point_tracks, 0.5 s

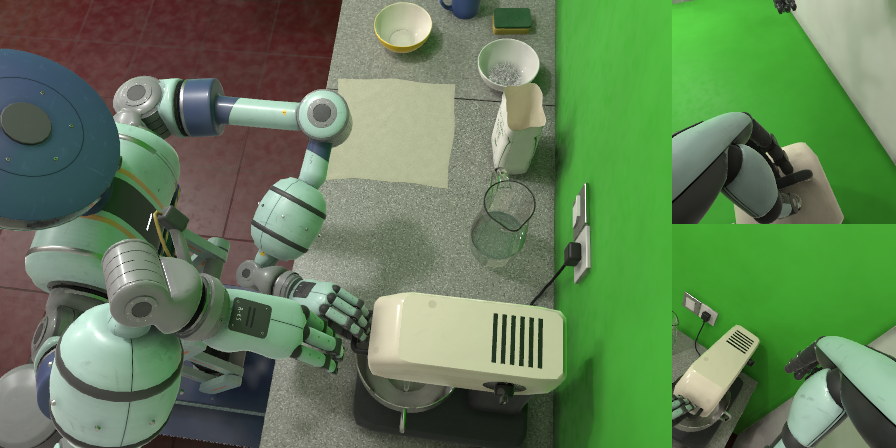R -60 133 745, 7 43 90, 99 10 -13, 96, tips 15 -12 123, 21 106 124, 4 106 125, -13 107 122. L 38 189 1098, 80 60 7, -34 35 87, 16, tips 15 -28 124, 21 -64 125, 4 -54 126, -12 -52 122. Camera 1360, -7 -43 -90
0: (265.3, 305.3, 0.637)
1: (234.4, 331.7, 0.752)
2: (332.4, 344.3, 0.737)
3: (0.015, -0.012, 0.123)
4: (0.021, 0.106, 0.124)
5: (0.004, 0.106, 0.125)
6: (-0.013, 0.107, 0.122)
10: (300.9, 292.0, 1.090)
11: (353.5, 335.9, 1.113)
12: (361.2, 331.8, 1.082)
13: (0.015, -0.028, 0.124)
14: (0.021, -0.064, 0.125)
15: (0.004, -0.054, 0.126)
16: (-0.012, -0.052, 0.122)

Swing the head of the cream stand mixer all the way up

0: (265.7, 306.2, 0.637)
1: (234.8, 332.4, 0.752)
2: (332.8, 344.9, 0.737)
10: (301.3, 291.9, 1.090)
11: (355.4, 335.1, 1.106)
12: (359.7, 332.8, 1.089)
13: (0.020, -0.069, 0.107)
14: (0.020, -0.041, 0.117)
15: (0.004, -0.042, 0.120)
16: (-0.013, -0.052, 0.122)
